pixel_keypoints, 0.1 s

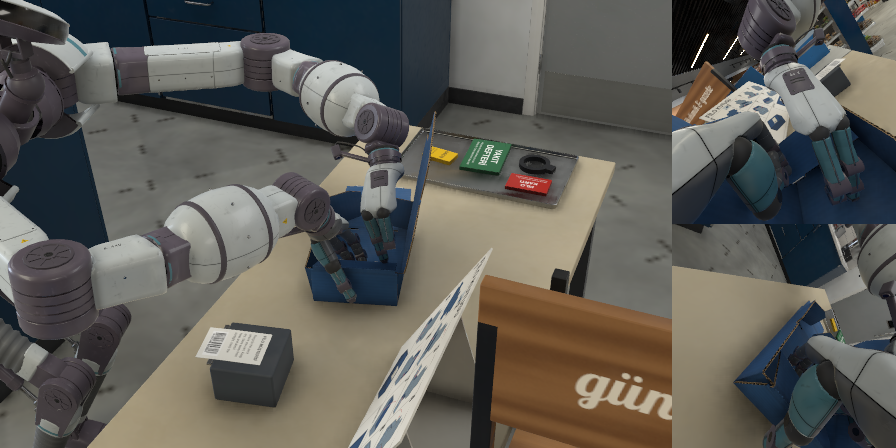R 31 105 1685, 45 83 32, 12 -41 90, 104, tips 21 -2 153, 30 129 152, 5 117 154. L 95 56 1673, 18 93 31, 13 -33 93, 0, tips 30 -55 100, 26 -60 154, 8 -55 93. Base. Camera 1084, -4 -82 -57

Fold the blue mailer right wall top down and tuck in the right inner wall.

R488501502513602501519555504t500501500i502499501m500500500 L537455500t500500500i500500500m500500500 B500500500
